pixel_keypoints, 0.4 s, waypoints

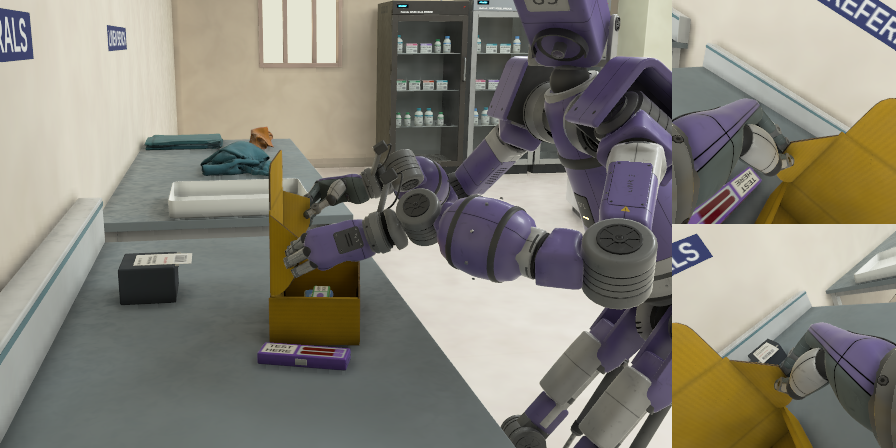R -62 -24 1531, -63 60 -49, -70 -17 69, 0, tips 15 39 124, 19 51 125, 3 52 124, -13 50 122. L -67 50 1228, -60 29 74, 74 -15 66, 0, tips 15 -38 124, 21 -51 126, 4 -51 125, -12 -48 121. Base. Camera 1311, 0 -97 -24

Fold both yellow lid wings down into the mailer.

R524441465479488478475484480t503521492i501487494m501495498r501494498 L526504545472534524465539521t502479491i499514494m501506497r500501500 B500500500
